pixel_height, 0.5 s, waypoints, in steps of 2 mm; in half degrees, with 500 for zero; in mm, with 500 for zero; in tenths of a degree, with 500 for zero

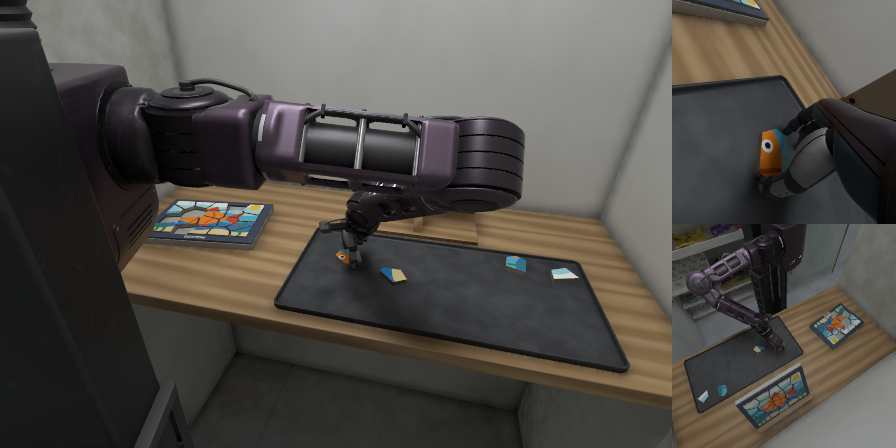R 29 468 682, 0 100 2, -17 -3 99, 39, tips 12 4 104, 12 75 106, 6 37 62, -9 34 55, -18 33 50. Base. Camera 1307, 0 50 87, 100 0 0

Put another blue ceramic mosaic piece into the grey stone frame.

R348253420500500500481t501510500i501491500m500500498r500500498l500501499 B500500500
